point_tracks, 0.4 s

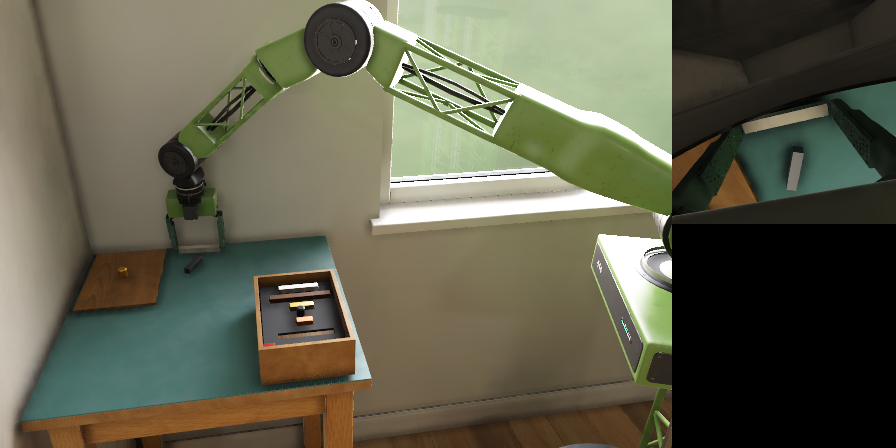R -340 43 1362, -1 83 56, 99 -5 9, 104. Base. Camera 681, 0 -89 -45
0: (190.9, 199.1, 1.296)
1: (172.0, 241.8, 1.357)
2: (222.8, 239.2, 1.368)
base: (0.000, 0.000, 0.000)

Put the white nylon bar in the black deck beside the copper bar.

0: (191.3, 202.2, 1.299)
1: (172.5, 244.6, 1.361)
2: (223.1, 242.0, 1.372)
